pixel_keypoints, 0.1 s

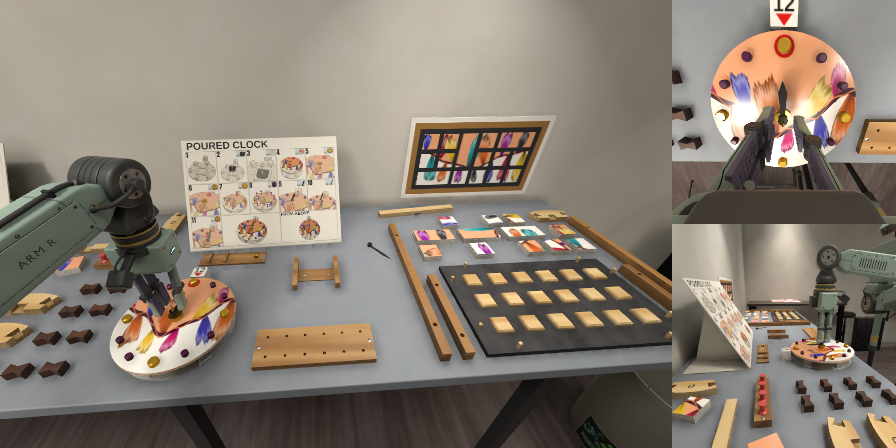R -313 145 523, 0 83 55, 100 -4 6, 24. Base. Camera 1362, 0 -83 -55

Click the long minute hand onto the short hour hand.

R321520498333596501354597494 B500500500
